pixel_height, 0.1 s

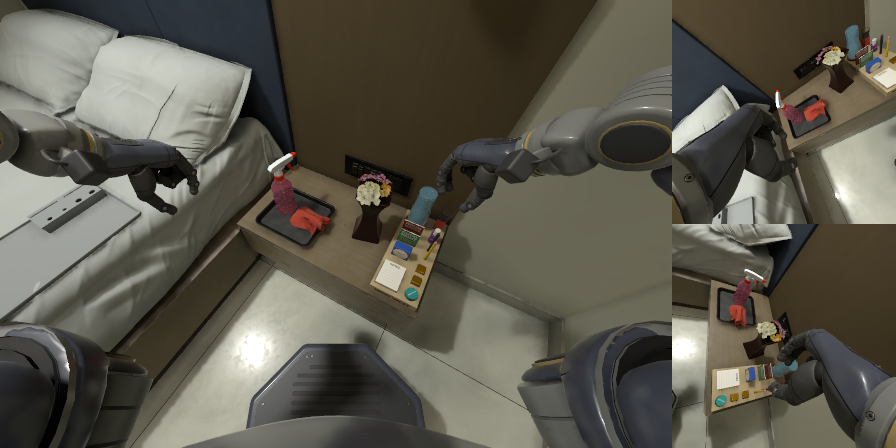R 217 329 297, 0 100 0, -42 0 91, 35, tips 15 22 124, 24 72 125, 6 72 125, -10 41 66, -21 39 60. L -273 325 288, 0 100 0, -43 0 -91, 20, tips 15 -22 124, 15 -72 126, 6 -43 74, -10 -40 66, -22 -39 60. Base. Head 0 54. Camera 754, 0 81 58, 100 0 0

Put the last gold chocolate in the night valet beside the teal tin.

R455195425500500500526t500483500i499517500m500517500r500500499l500500500 L181197430500500500518t500516500i500484499m500500499r500500501l500500500 B500500500
